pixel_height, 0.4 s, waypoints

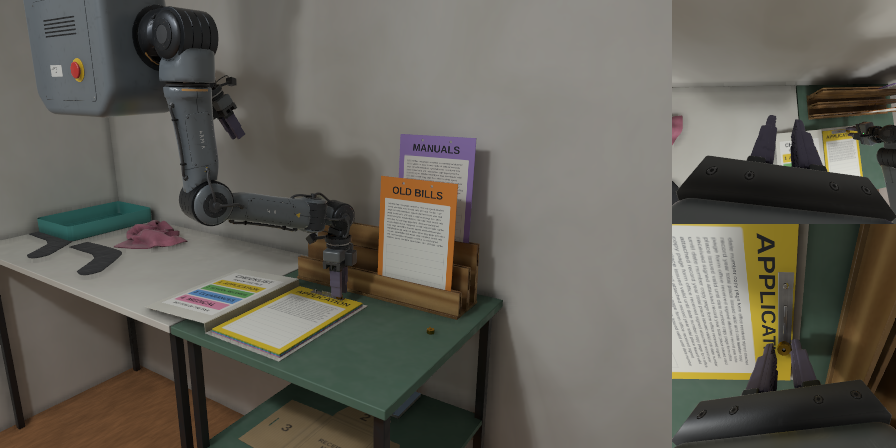R 1 557 1365, 0 100 0, 41 0 91, 23. L -305 169 1677, 43 87 25, 64 -10 -76, 24. Base. Camera 595, 0 26 96, 100 1 0

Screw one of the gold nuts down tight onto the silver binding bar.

R338288040500391501500 L236133426 B500500500
